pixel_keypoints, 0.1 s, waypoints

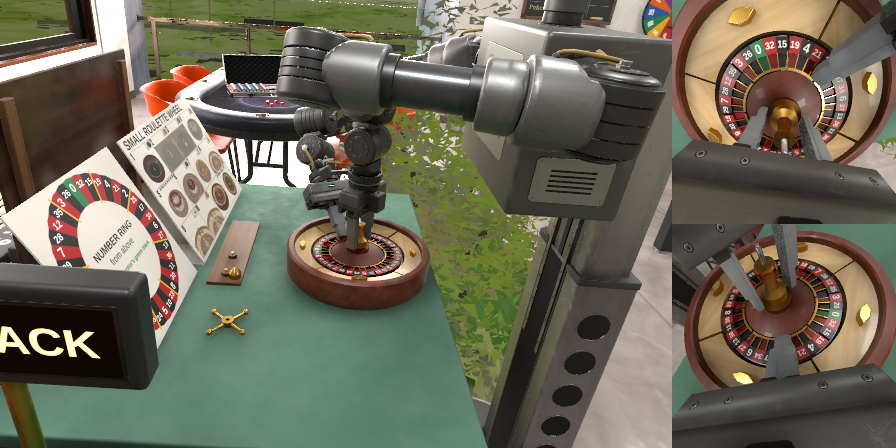R 13 19 1078, 30 91 -28, -89 16 -43, 0. L 49 31 1009, -6 89 45, 57 -34 75, 45. Base. Camera 557, 6 -89 -45

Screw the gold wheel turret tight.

R489441501509510501501512501 L527442501526510504519530497 B500500500
